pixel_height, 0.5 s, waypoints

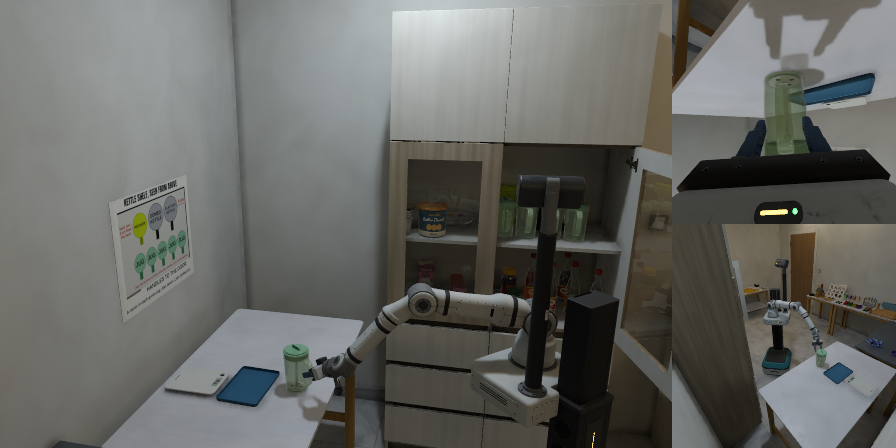R -103 1141 1937, -56 50 66, -75 1 -66, 52. Base. Camera 1255, 0 27 96, 100 1 0

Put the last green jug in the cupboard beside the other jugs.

R306372097500500500500
